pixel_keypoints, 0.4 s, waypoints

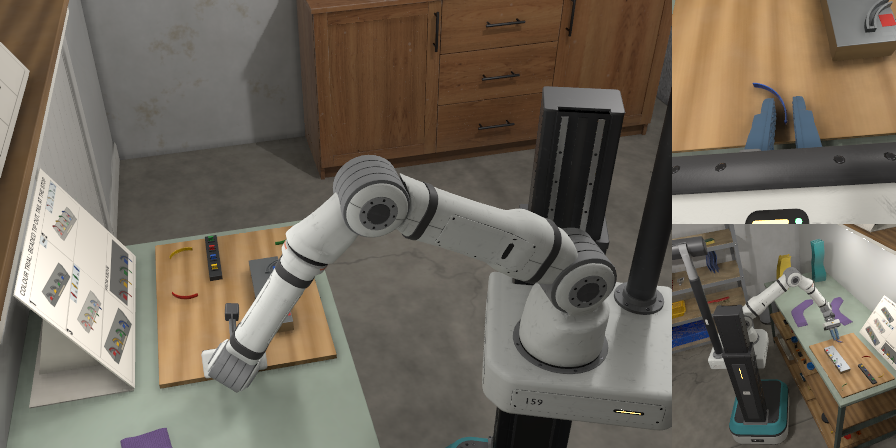R -193 251 1511, -12 9 99, 98 -14 13, 16. Base. Camera 1877, -4 -82 -57

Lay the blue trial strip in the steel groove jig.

R398701500393696501404693499 B500500500
